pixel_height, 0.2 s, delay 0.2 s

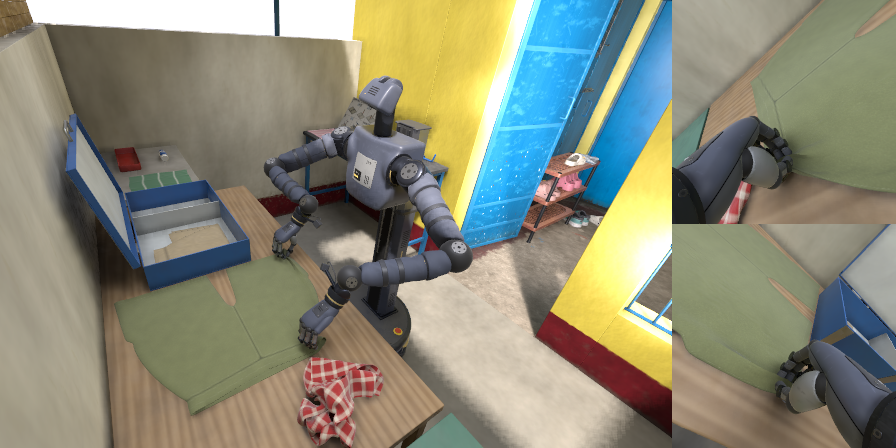R -142 791 1041, 0 100 1, -84 0 -55, 3, tips 17 43 121, 21 59 124, 4 62 124, -12 60 122, -28 62 109. L -15 790 651, 0 100 0, 84 0 55, 0, tips 17 -44 120, 21 -58 124, 4 -60 123, -12 -59 122, -28 -61 109. Base. Camera 806, 4 52 85, 100 -7 0

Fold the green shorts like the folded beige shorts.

R284255014500500500497t502520491i500486496m500493498r500498500l500498500 L310337014500500500499t502480491i500512495m500506498r500502500l500502500 B500500500
